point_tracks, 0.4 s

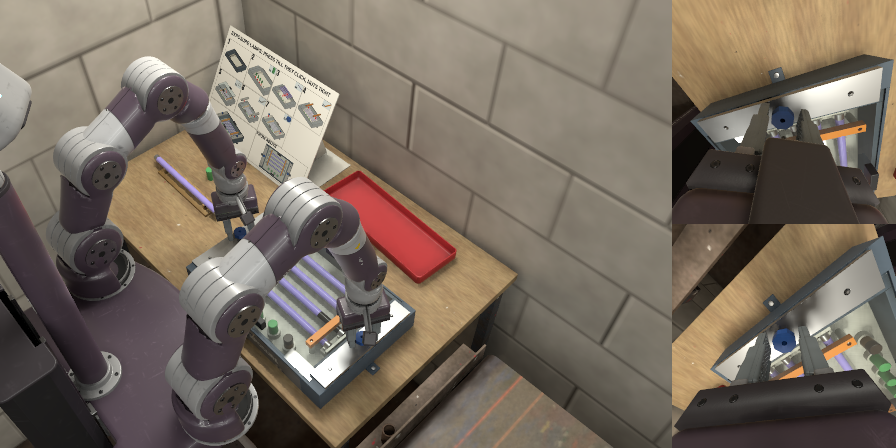R 53 228 1341, 1 66 75, -96 22 -18, 39. L -222 17 1531, 1 66 75, 96 -21 17, 39. Base. Camera 1241, -1 -66 -75
0: (362.4, 301.4, 1.251)
1: (374.9, 331.7, 1.346)
2: (347.4, 338.8, 1.336)
10: (232.6, 194.5, 1.441)
11: (251.7, 227.4, 1.536)
12: (226.7, 232.8, 1.526)
base: (0.000, 0.000, 0.000)

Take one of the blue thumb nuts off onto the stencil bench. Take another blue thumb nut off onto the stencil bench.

0: (361.8, 301.5, 1.252)
1: (372.8, 342.8, 1.330)
2: (349.0, 328.4, 1.353)
10: (232.6, 194.5, 1.442)
11: (248.9, 236.0, 1.520)
12: (230.0, 224.8, 1.543)
